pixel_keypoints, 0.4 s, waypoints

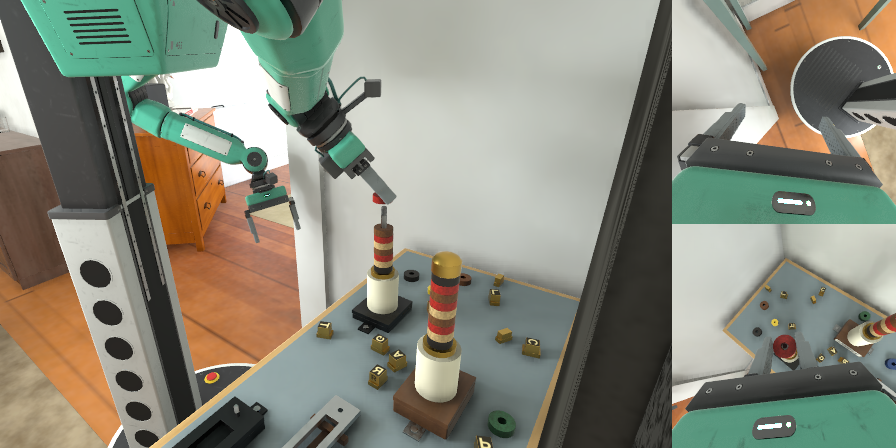R 80 -55 673, 66 65 39, 16 38 -91, 33. L -166 23 1141, 29 95 8, -92 30 -27, 110. Base. Camera 1254, -3 -91 -40

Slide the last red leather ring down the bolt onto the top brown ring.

R500374502543446496550458509 L428450500 B500500500
